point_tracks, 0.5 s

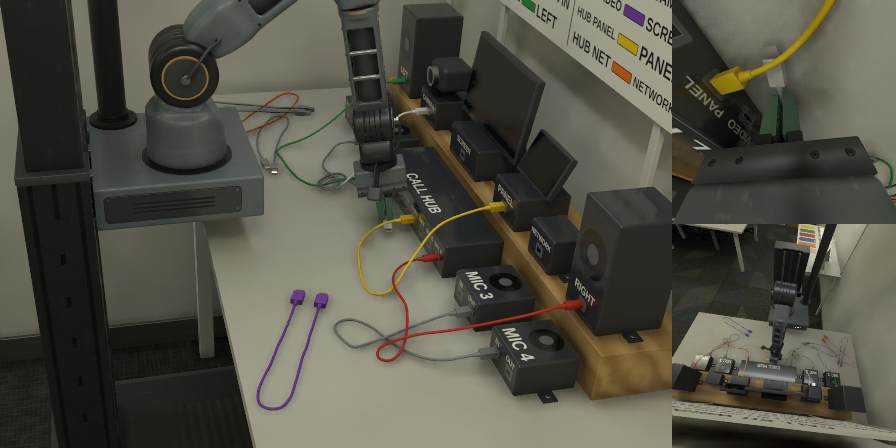R 95 -27 1745, 14 84 52, -99 15 2, 3. Base. Camera 889, 4 -86 -51
0: (376.8, 154.5, 1.682)
1: (389.9, 208.4, 1.744)
2: (377.9, 210.2, 1.745)
base: (0.000, 0.000, 0.000)

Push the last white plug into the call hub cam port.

0: (379.7, 153.6, 1.681)
1: (389.5, 208.2, 1.743)
2: (379.2, 209.4, 1.743)
